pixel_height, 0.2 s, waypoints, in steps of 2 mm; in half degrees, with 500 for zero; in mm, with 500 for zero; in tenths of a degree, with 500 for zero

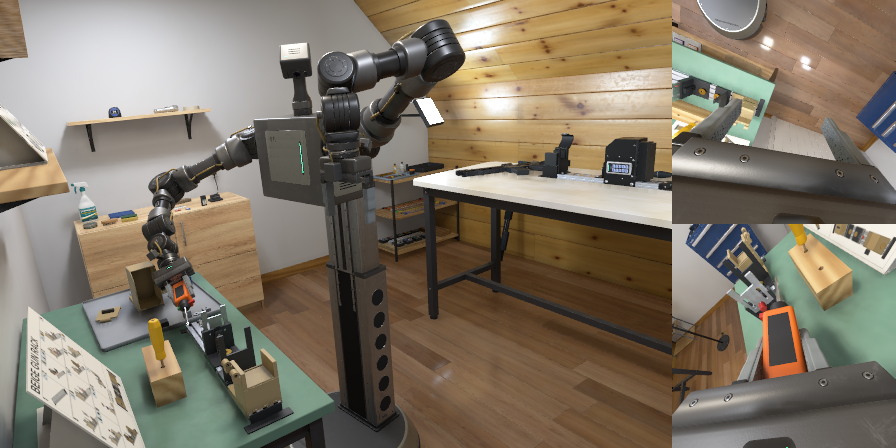R -505 539 1273, 44 56 -70, -90 33 -30, 42. L 5 245 952, 0 100 0, 67 0 -75, 110. Base. Camera 1527, -2 27 96, 100 9 0

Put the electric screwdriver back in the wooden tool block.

R174290514537541461490 L348213641 B500500500
